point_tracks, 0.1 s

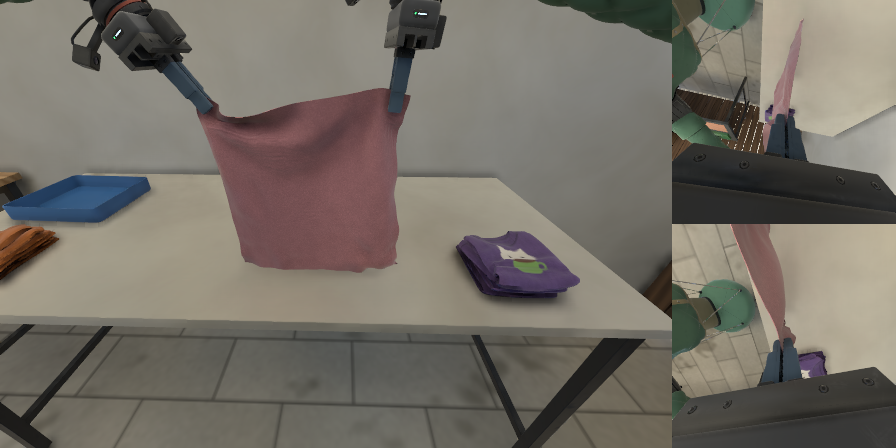R 93 -190 425, -8 85 52, 1 -53 85, 2. L -208 -191 428, 58 70 43, 1 -53 85, 2. Base. Camera 443, 0 -85 -53
0: (411.7, 6.0, 0.363)
1: (395.1, 103.6, 0.416)
2: (392.7, 101.6, 0.435)
10: (135.8, 26.1, 0.376)
11: (206.2, 101.6, 0.437)
12: (200.4, 103.7, 0.418)
base: (0.000, 0.000, 0.000)

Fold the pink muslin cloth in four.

0: (408.0, 8.5, 0.378)
1: (393.7, 102.4, 0.433)
2: (391.6, 100.5, 0.450)
10: (143.1, 27.3, 0.392)
11: (210.4, 99.4, 0.453)
12: (205.4, 101.3, 0.436)
